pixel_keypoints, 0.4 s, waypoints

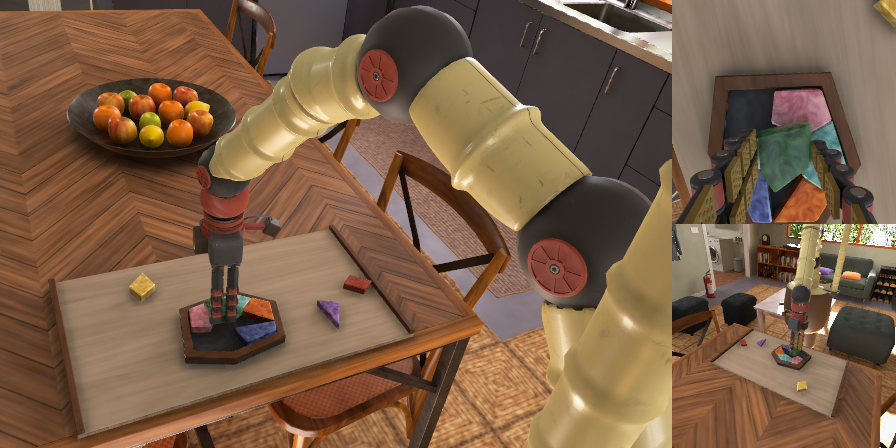R -206 138 1061, -14 79 59, -29 -60 74, 47. Camera 842, 13 -80 -58

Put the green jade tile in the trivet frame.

R391566473388663474390625474
